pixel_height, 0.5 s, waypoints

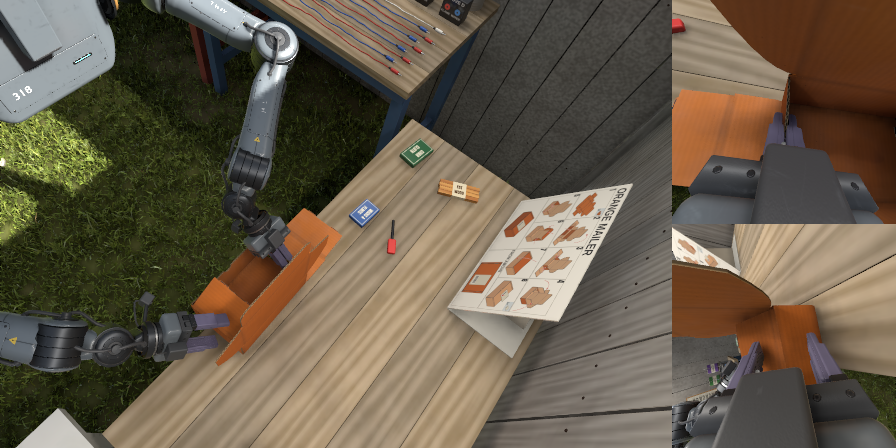R -159 940 203, 81 53 25, -38 80 -46, 63. L -14 983 376, 55 70 -46, -63 -1 -77, 7. Base. Camera 1025, 9 89 45, 99 -10 0

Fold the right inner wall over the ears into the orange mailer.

R221325067460499534491 L287265036500500499493 B500501500
